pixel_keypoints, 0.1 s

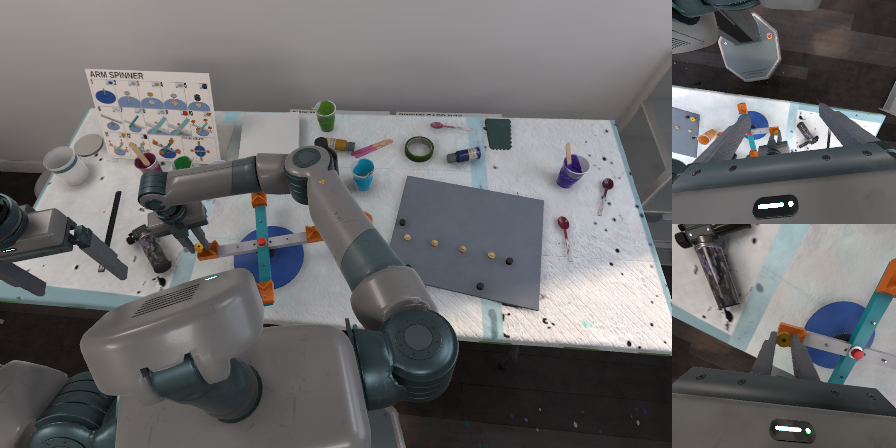R -371 60 1122, 7 51 86, 96 -27 8, 27. L -430 92 696, 7 51 86, -98 19 -3, 128. Base. Camera 1098, -7 -51 -86

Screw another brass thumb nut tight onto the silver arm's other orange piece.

R346498500359531504366533497 L195530500201593500288568500 B500500500
